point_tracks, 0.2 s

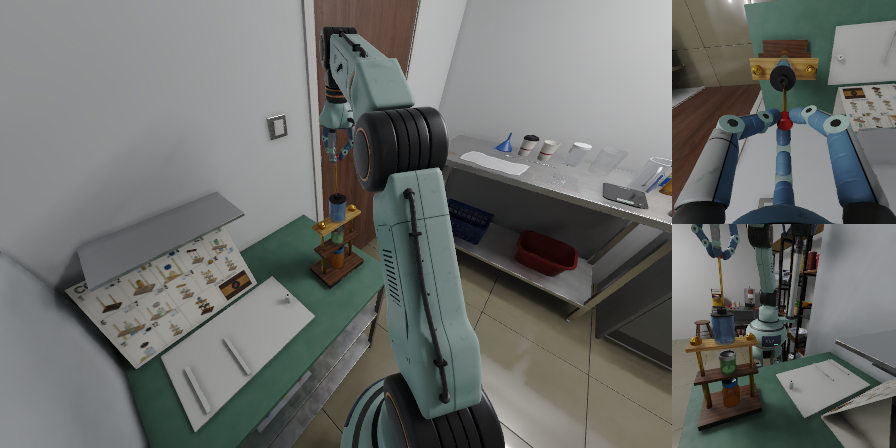R 0 -200 664, -2 73 68, -97 14 -18, 12, tips 0 -13 146, 13 8 146, -13 7 146. Base. Camera 781, 0 -77 -64
0: (336.1, 111.7, 0.582)
1: (340.4, 154.7, 0.667)
2: (329.7, 155.6, 0.661)
3: (0.000, -0.013, 0.146)
4: (0.013, 0.008, 0.146)
5: (-0.013, 0.007, 0.146)
base: (0.000, 0.000, 0.000)

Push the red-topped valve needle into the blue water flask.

0: (337.9, 111.7, 0.583)
1: (340.1, 154.8, 0.667)
2: (333.4, 155.4, 0.664)
3: (0.000, 0.001, 0.139)
4: (-0.005, -0.001, 0.136)
5: (0.004, -0.003, 0.135)
